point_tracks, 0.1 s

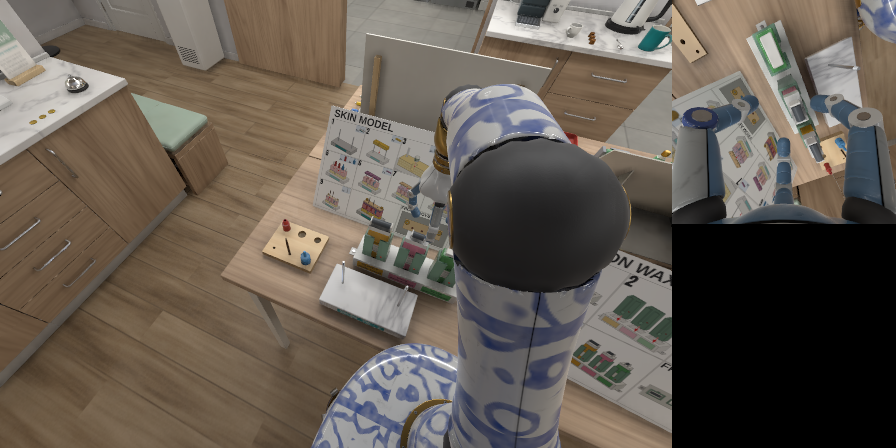R 208 -4 642, 3 68 73, -98 17 -11, 66, tips 0 -41 147, 36 21 146, -35 20 147. Base. Camera 732, 0 -58 -81
0: (444.4, 177.2, 0.554)
1: (449.9, 217.9, 0.647)
2: (412.2, 224.6, 0.637)
3: (0.000, -0.041, 0.147)
4: (0.036, 0.021, 0.146)
5: (-0.035, 0.020, 0.147)
base: (0.000, 0.000, 0.000)

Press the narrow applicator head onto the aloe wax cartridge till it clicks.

0: (472.7, 169.2, 0.539)
1: (476.0, 213.7, 0.628)
2: (434.6, 214.1, 0.632)
